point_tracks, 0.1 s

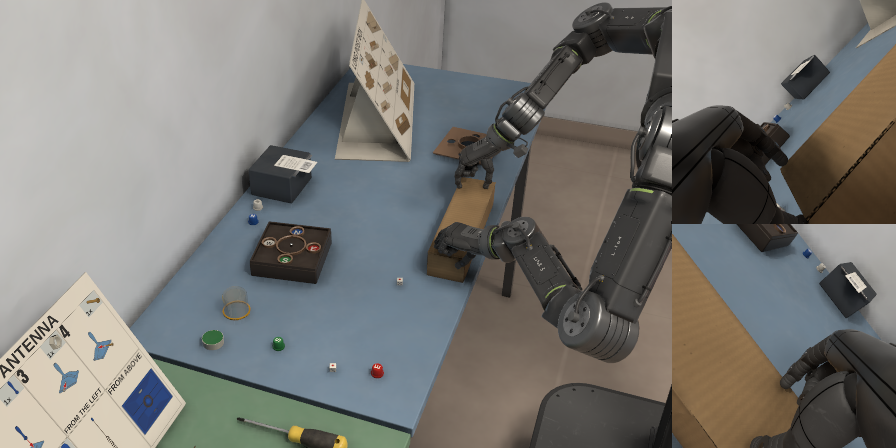R 310 -90 1898, 4 80 60, -100 -2 9, 29, tips 12 11 105, 13 68 105, 5 36 62, -8 34 56, -18 33 50. L 230 61 1713, -34 57 75, 73 66 -17, 30, tips 10 -10 104, 12 -67 105, 5 -37 63, -8 -34 55, -18 -33 50. Base. Camera 1920, -3 -80 -60
0: (475.2, 137.7, 1.826)
1: (482.7, 183.7, 1.895)
2: (460.9, 183.2, 1.900)
3: (0.012, 0.011, 0.105)
4: (0.013, 0.068, 0.105)
5: (0.005, 0.036, 0.062)
6: (-0.008, 0.034, 0.056)
7: (-0.018, 0.033, 0.050)
10: (474.7, 219.3, 1.623)
11: (456.6, 261.0, 1.708)
12: (438.3, 244.7, 1.717)
13: (0.010, -0.010, 0.104)
14: (0.012, -0.067, 0.105)
15: (0.005, -0.037, 0.063)
16: (-0.008, -0.034, 0.055)
17: (-0.018, -0.033, 0.050)
base: (0.000, 0.000, 0.000)

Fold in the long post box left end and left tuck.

0: (475.7, 140.1, 1.831)
1: (482.9, 185.9, 1.900)
2: (460.9, 185.3, 1.905)
3: (0.014, 0.012, 0.105)
4: (0.013, 0.069, 0.106)
5: (0.005, 0.036, 0.063)
10: (474.5, 219.0, 1.624)
11: (455.9, 260.1, 1.711)
12: (438.8, 244.9, 1.719)
13: (0.016, -0.013, 0.104)
